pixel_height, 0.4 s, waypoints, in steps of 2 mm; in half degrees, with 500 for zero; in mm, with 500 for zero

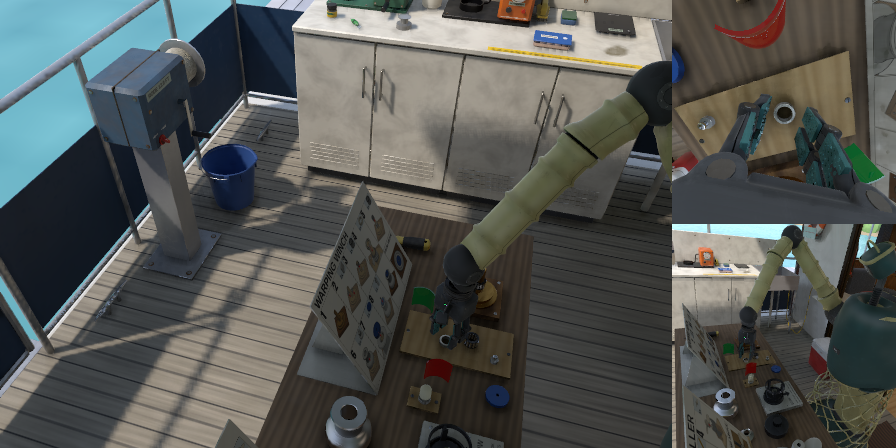R 266 1085 801, -1 100 0, -63 0 77, 44. Camera 1960, 0 68 74, 100 0 0

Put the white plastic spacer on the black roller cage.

R446336425
